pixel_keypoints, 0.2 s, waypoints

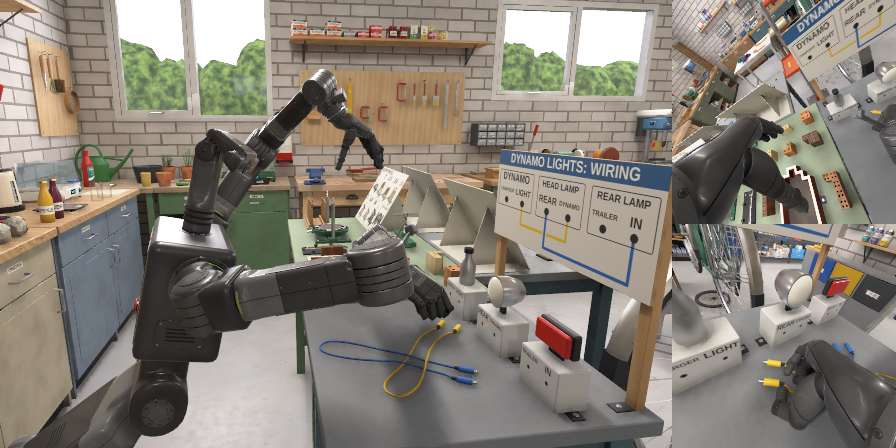R 232 214 1028, 30 83 46, 66 16 -73, 8, tips 17 31 106, 18 63 108, 6 43 74, -10 40 66, -21 39 60. L 62 -155 1151, 0 98 22, -94 7 -33, 96, tips 15 12 123, 21 -106 124, 4 -106 125, -13 -107 122, -28 -104 102. Base. Camera 468, 0 -98 -22

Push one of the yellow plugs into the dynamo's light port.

R590589510595643512607649507t500499501i500500500m500501500r500500500l501500500 L523341501502412501542410501 B500500500
